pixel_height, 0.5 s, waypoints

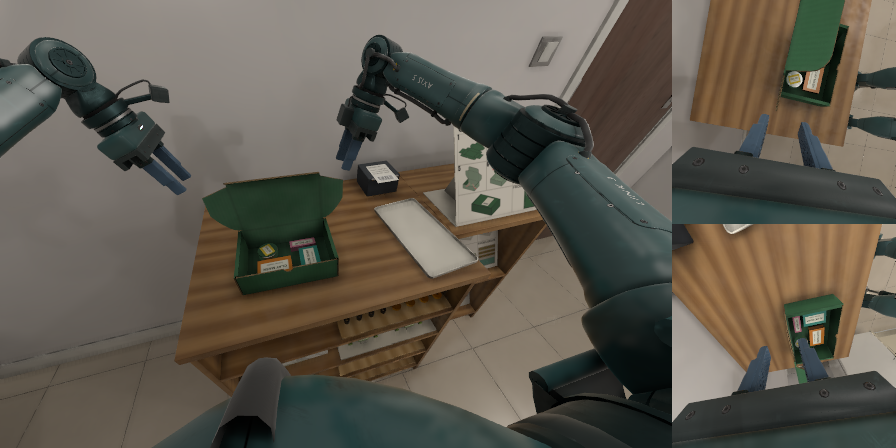R 19 263 519, -32 94 -8, 26 1 -97, 40. L -315 255 413, 35 93 11, 25 2 -97, 42. Base. Head -15 42. Camera 499, 0 67 74, 100 0 0

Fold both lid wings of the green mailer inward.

L189180235500500500500 B500500500
